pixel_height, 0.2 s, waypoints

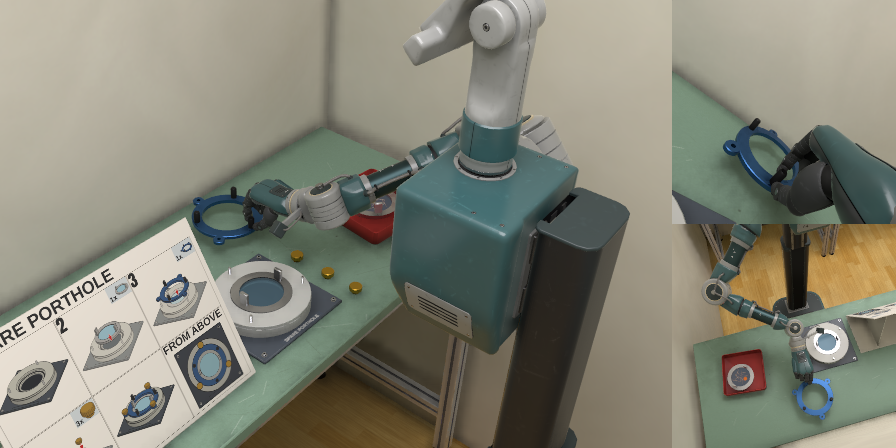R -135 1051 1419, -36 87 32, -66 -48 57, 3, tips 14 34 124, 16 58 126, 7 45 63, -10 43 56, -22 42 51. Base. Camera 1112, 2 60 80, 100 -3 0

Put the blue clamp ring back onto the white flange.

R252211084500500500497t502512496i502488496m500500500r500500500l500500500
